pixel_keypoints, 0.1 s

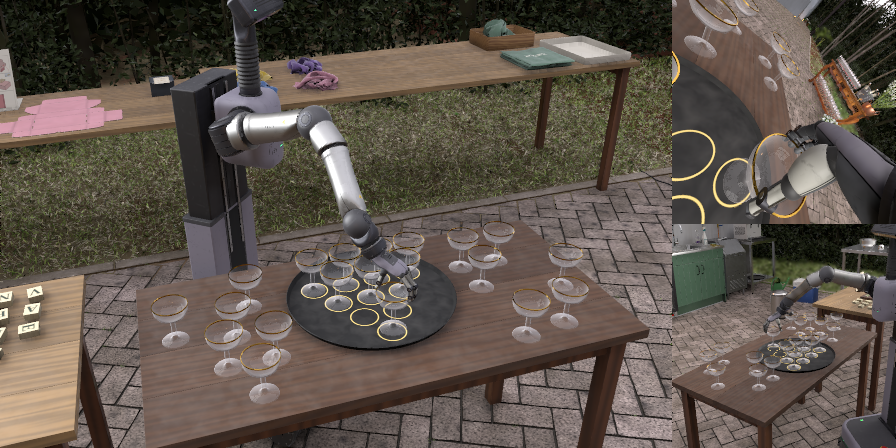R 148 166 1623, 2 88 48, 90 19 -39, 81, tips 12 -10 104, 18 84 105, 3 85 105, -10 83 102. Base. Camera 1055, -3 -88 -48

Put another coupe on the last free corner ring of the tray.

R559542504543598502574610506t499533503i499488502m501486499r502492501 B500500500
